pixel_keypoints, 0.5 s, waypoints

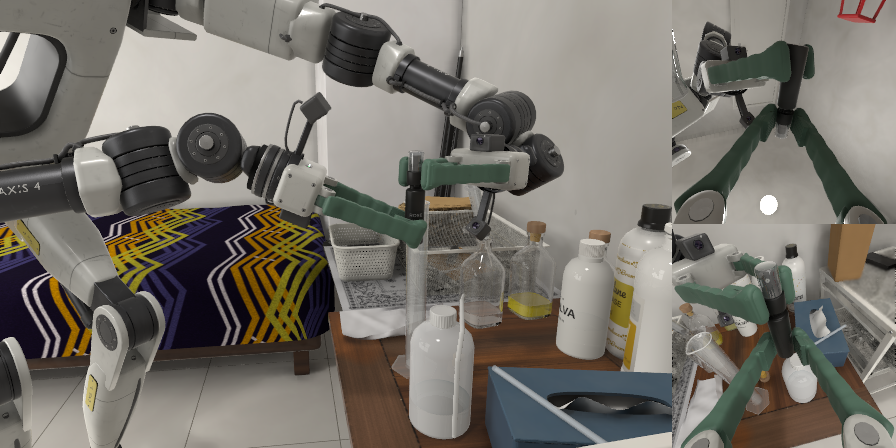R 89 5 566, 93 37 6, -4 26 -97, 21. L 99 -60 553, -77 11 -63, 64 18 -75, 19. Camera 412, -2 -97 -26

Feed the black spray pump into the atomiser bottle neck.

R480449500572501483574508519 L641420501592429508573425495
